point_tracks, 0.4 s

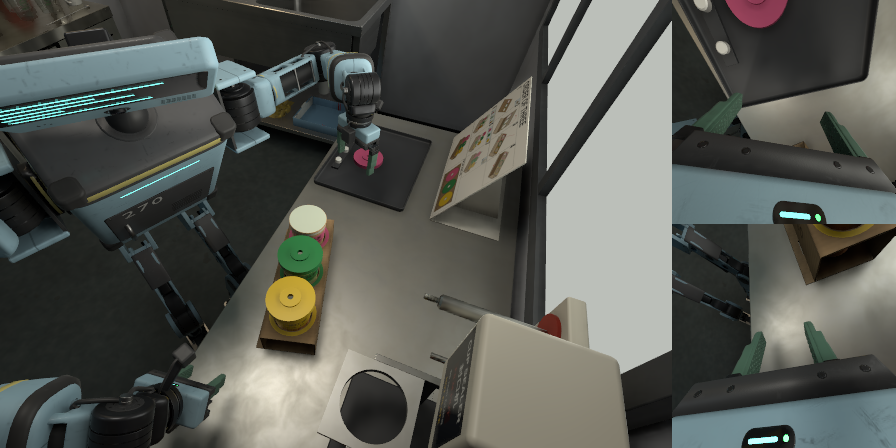R -244 281 640, 11 10 99, 97 20 -13, 55. L 54 -181 972, -4 64 77, 64 60 -48, 110. Base. Camera 751, 3 -64 -77
0: (163.0, 403.0, 0.521)
1: (183.9, 370.6, 0.645)
2: (221.2, 381.2, 0.635)
10: (358.1, 120.7, 0.880)
11: (370.3, 170.4, 0.941)
12: (339.3, 146.4, 1.003)
base: (0.000, 0.000, 0.000)

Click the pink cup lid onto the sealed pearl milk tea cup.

0: (163.0, 402.9, 0.521)
1: (183.9, 370.5, 0.645)
2: (221.2, 381.1, 0.635)
10: (368.8, 111.9, 0.958)
11: (379.2, 158.3, 1.020)
12: (350.4, 136.2, 1.082)
